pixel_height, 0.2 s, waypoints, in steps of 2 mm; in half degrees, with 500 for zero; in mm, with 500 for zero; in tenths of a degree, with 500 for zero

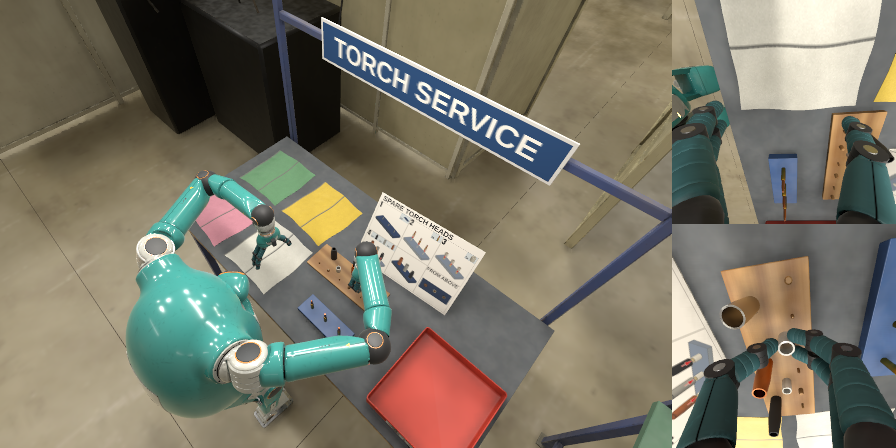R 94 1232 600, -1 100 1, -74 0 -67, 11, tips 0 -14 145, 12 12 145, -12 15 146. L -238 1178 701, 0 100 -2, 77 1 64, 126, tips 0 75 145, 12 -74 147, -12 -74 147. Base. Camera 2166, 0 82 58, 100 0 0

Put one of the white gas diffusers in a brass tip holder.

R358286473500497501489t500506498i500498499m500492497 L272253494 B500500500
